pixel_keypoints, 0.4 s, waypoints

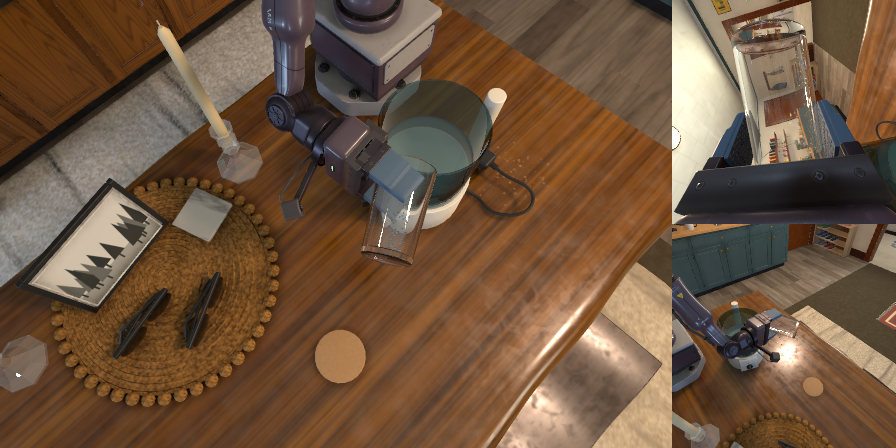R 79 -36 492, 76 63 -15, 0 23 97, 69. Camera 743, -6 -35 -93

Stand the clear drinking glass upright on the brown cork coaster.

R470438499531546521542530498
